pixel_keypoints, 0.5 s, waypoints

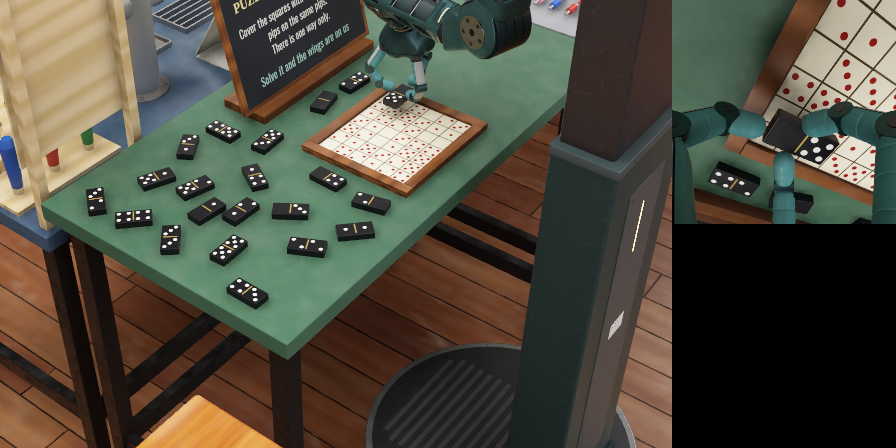R 127 -245 2056, 0 77 64, -61 50 -61, 34, tips 0 -25 136, 22 12 137, -22 13 137. Base. Camera 1168, 0 -77 -64

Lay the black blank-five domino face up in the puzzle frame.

R571219503573297500562310504i496498497m504498498 B500500499
